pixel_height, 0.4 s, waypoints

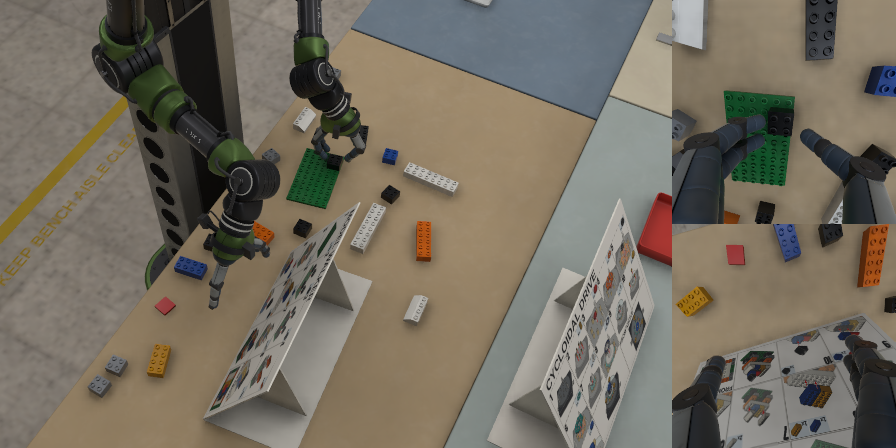R -164 1376 854, 0 100 0, 57 0 82, 126, tips 0 -75 146, 12 74 147, -12 74 147. L 32 1484 1255, -5 100 2, 96 5 -29, 38, tips 0 26 144, 12 -28 146, -12 -28 146. Base. Camera 1536, 2 82 58, 100 -2 0

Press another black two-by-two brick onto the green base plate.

R237274159i500500500m500500500 L391176078497544495514t500509502i500494500m500494500 B500500500
